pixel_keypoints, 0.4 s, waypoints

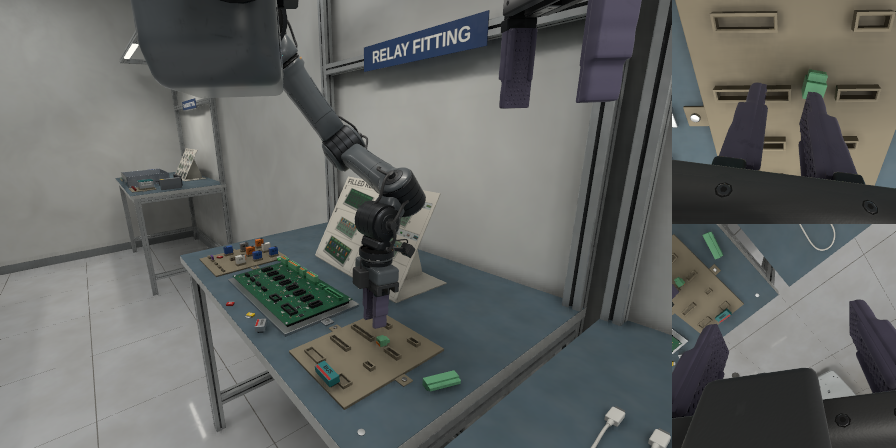R 193 -119 318, 4 96 27, 13 27 -96, 94. L 81 194 738, 0 97 26, 41 23 -88, 28. Base. Camera 443, -4 -96 -28

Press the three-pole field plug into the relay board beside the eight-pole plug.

R730104501674309501764292502 L545567467551657470539640472 B500500500
